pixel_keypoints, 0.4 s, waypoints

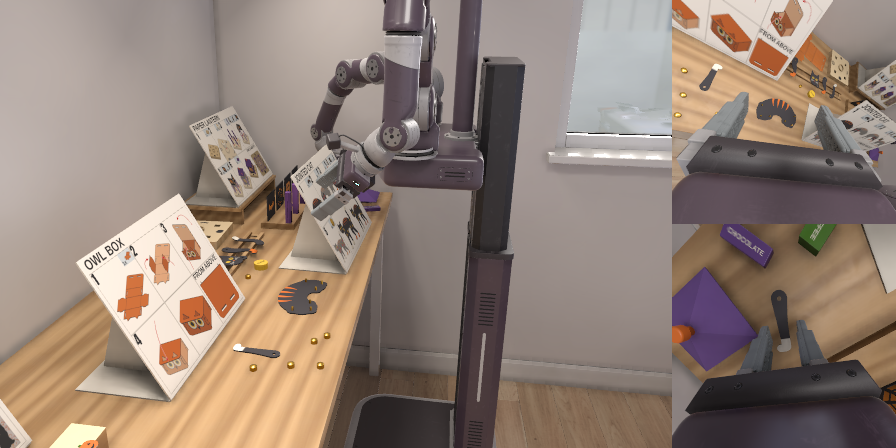R -1 -114 2193, 22 96 17, -56 27 -78, 36. L -29 -57 1282, -67 51 54, 7 -68 73, 94. Base. Camera 1478, 0 -94 -33

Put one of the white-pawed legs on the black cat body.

R493416504505461504497466504 L524410500 B500500500
